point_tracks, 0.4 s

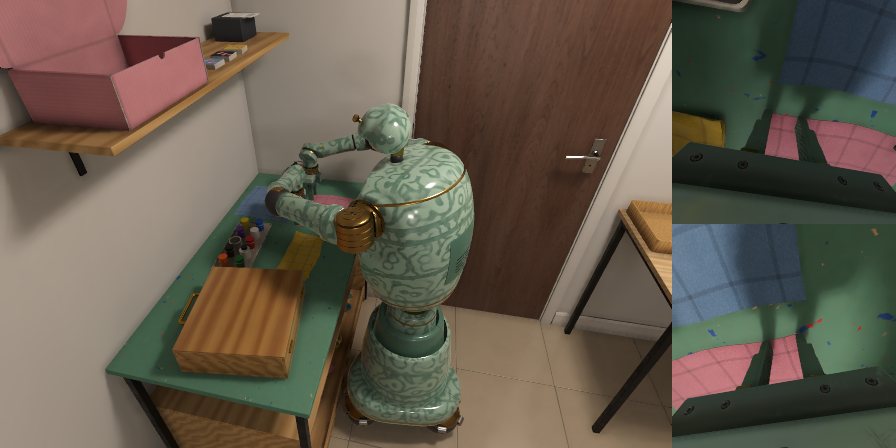R -105 -134 1775, 4 79 61, 26 -59 76, 32. L -156 -20 1626, 3 80 60, 25 -59 77, 32. Base. Camera 1750, -2 -80 -60
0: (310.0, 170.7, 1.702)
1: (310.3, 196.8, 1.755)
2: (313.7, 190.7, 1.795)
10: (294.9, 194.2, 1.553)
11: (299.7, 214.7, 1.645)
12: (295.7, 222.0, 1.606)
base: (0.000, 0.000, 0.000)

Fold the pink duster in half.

0: (309.5, 172.4, 1.700)
1: (310.4, 197.3, 1.760)
2: (312.5, 193.5, 1.785)
10: (295.6, 194.2, 1.561)
11: (299.7, 215.8, 1.647)
12: (297.2, 220.5, 1.621)
base: (0.000, 0.000, 0.001)
